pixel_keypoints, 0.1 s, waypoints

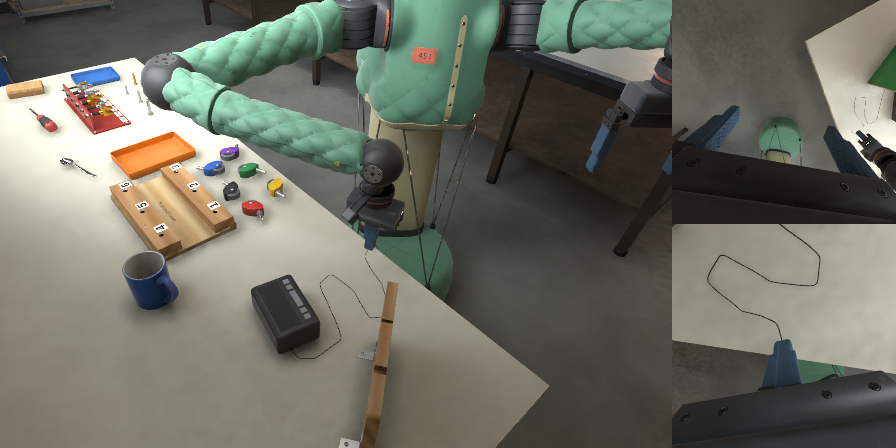R 74 41 968, -4 74 67, -90 -32 31, 0. L 449 -91 677, -4 75 66, -100 -2 -4, 110. Camera 744, 4 -75 -66

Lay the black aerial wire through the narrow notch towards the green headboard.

R536454439537523447529518450 L836297500752408500835411500
